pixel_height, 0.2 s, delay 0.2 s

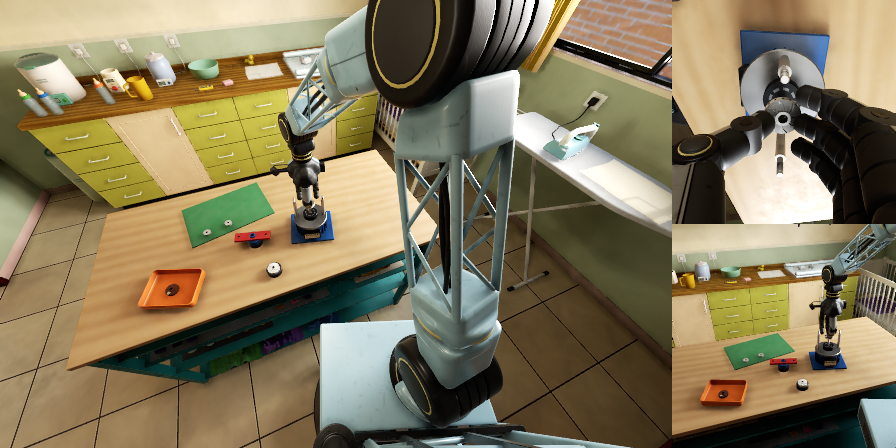R -99 611 582, 0 100 0, -12 0 99, 17, tips 0 -21 175, 30 19 178, 0 20 178, -30 19 178. Camera 784, 0 79 61, 100 0 0

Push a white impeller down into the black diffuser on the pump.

R308203145500500500501t500499500i500500500m500500500r500500500
